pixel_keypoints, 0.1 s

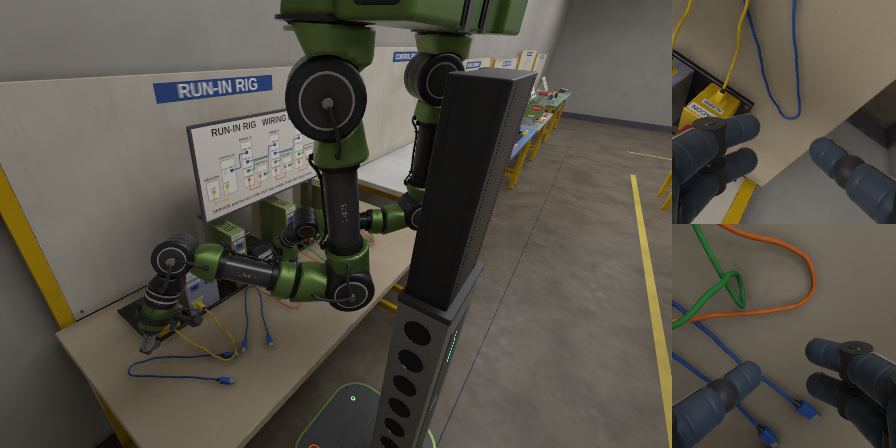R -169 185 1096, -6 91 42, 94 19 -29, 26, tips 0 -22 145, 12 21 146, -12 20 146. L -391 246 739, -32 62 72, -20 70 -69, 30, tips 0 24 145, 12 -23 146, -12 -23 147. Base. Camera 843, 5 -87 -50

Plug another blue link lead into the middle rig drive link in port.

R431558450427606445438608454t500500500i500501500m500500500 L323627500321675503332648497t500499500i500500500m500501500 B500500500
